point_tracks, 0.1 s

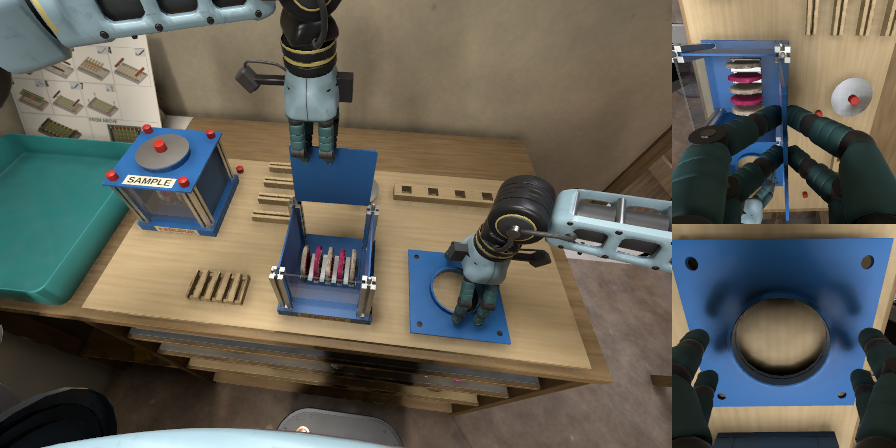R 236 112 565, 0 59 81, -11 80 -59, 112, tips 19 -64 131, 19 64 131, -19 64 131, -19 -64 131. L -27 -107 457, 2 56 83, 12 -83 55, 0, tips 19 6 130, 19 -7 130, -19 -5 131, -19 7 130. Base. Head 7 54. Camera 1457, 0 -59 -81
0: (488.2, 249.8, 0.469)
1: (457.8, 253.0, 0.604)
2: (467.1, 318.4, 0.527)
3: (0.019, -0.064, 0.131)
4: (0.019, 0.064, 0.131)
5: (-0.019, 0.064, 0.131)
6: (-0.019, -0.064, 0.131)
10: (310.5, 74.5, 0.357)
11: (318.1, 146.9, 0.462)
12: (316.1, 156.2, 0.451)
13: (0.019, 0.006, 0.130)
14: (0.019, -0.007, 0.130)
15: (-0.019, -0.005, 0.131)
16: (-0.019, 0.007, 0.130)
base: (0.000, 0.000, 0.000)
head: (0.126, 0.942)

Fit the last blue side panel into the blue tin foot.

4: (0.019, 0.065, 0.131)
5: (-0.019, 0.064, 0.132)
6: (-0.019, -0.063, 0.131)
10: (310.1, 75.9, 0.359)
11: (318.2, 147.5, 0.464)
12: (316.0, 157.0, 0.453)
13: (0.019, -0.011, 0.121)
14: (0.019, 0.020, 0.112)
15: (-0.019, 0.025, 0.110)
16: (-0.019, -0.021, 0.112)
